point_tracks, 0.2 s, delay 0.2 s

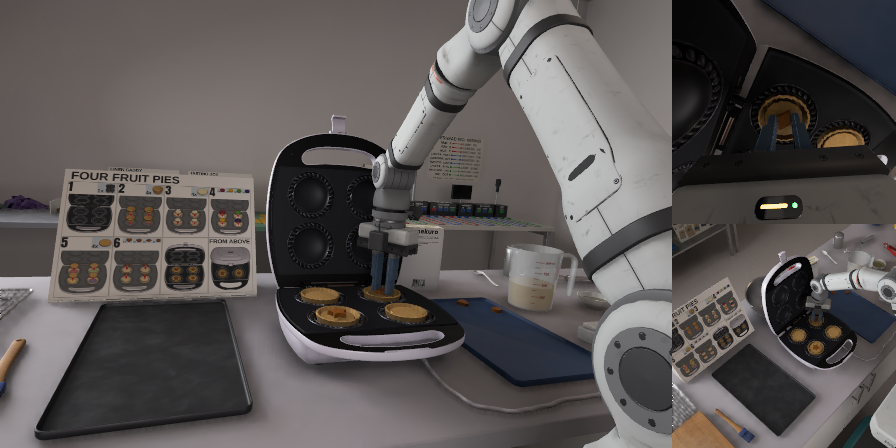R 93 123 856, -8 99 15, 79 15 -60, 20. Base. Camera 327, 7 -99 -15
0: (387.8, 225.6, 0.838)
1: (373.6, 282.8, 0.868)
2: (390.6, 287.6, 0.844)
base: (0.000, 0.000, 0.000)

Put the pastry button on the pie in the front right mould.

0: (387.9, 223.4, 0.837)
1: (371.0, 280.1, 0.871)
2: (393.4, 286.2, 0.839)
